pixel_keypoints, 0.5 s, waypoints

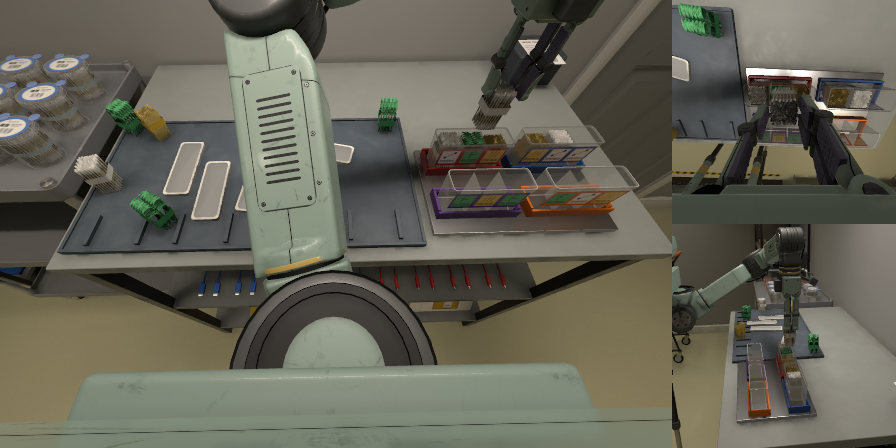R 269 -222 413, 0 51 86, 100 -5 3, 38. Base. Head -1 60. Camera 433, 0 -50 -87

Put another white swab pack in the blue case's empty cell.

R875156515776298514809297511 B500500500
